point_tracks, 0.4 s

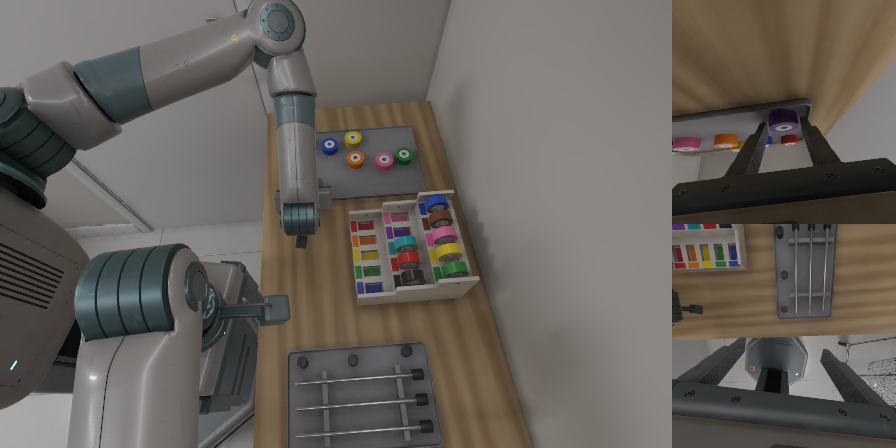R -134 177 473, 3 48 88, -11 87 -47, 128. L -78 -108 890, -3 -37 93, -100 8 0, 55. Base. Camera 1556, -3 -48 -88
0: (213.2, 328.8, 0.368)
1: (254.6, 295.0, 0.508)
2: (229.6, 402.6, 0.438)
10: (303.8, 196.3, 0.779)
11: (292.8, 184.5, 0.890)
12: (320.1, 182.3, 0.890)
base: (0.000, 0.000, 0.000)

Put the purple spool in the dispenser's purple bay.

0: (212.8, 328.8, 0.368)
1: (254.3, 294.9, 0.508)
2: (229.4, 402.6, 0.438)
10: (304.2, 198.4, 0.787)
11: (293.2, 186.5, 0.898)
12: (320.3, 184.4, 0.898)
